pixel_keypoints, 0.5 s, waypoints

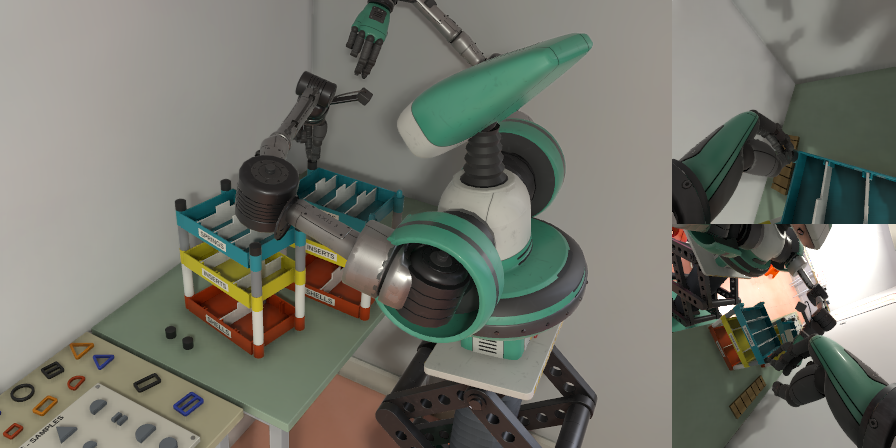R 59 -346 1567, -36 80 49, -11 48 -87, 16, tips 15 31 124, 24 63 126, 6 62 126, -10 41 66, -22 39 60. L -48 -150 1544, -3 85 53, 18 53 -83, 0, tips 15 -43 122, 23 -54 124, 6 -52 122, -10 -41 60, -21 -40 54. Base. Camera 978, 3 -84 -53

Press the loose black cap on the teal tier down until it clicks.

R545192502525263503524272500t499500500i500500500m500500500r500500500l500500500 L477322501477402500476396500t501499500i499501500m500498501r500500500l500500500 B500500500
